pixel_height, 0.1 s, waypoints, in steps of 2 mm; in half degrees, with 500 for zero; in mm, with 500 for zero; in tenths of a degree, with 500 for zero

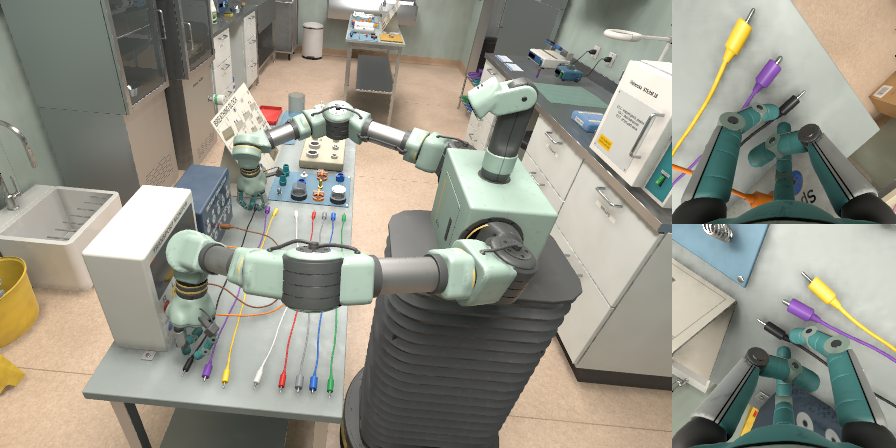R -212 738 1117, 1 97 25, -5 25 -97, 24, tips 0 28 103, 14 8 146, -14 8 146. L -255 738 538, -8 97 -25, -32 -26 -91, 24, tips 0 -29 103, 13 -7 147, -13 -8 146. Base. Camera 1614, 4 58 81, 100 -7 0

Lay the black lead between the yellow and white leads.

R254206433500500500499t500500500i501501500m500500500 L189355434500500500499t500500499i501500500m500500500 B500501500
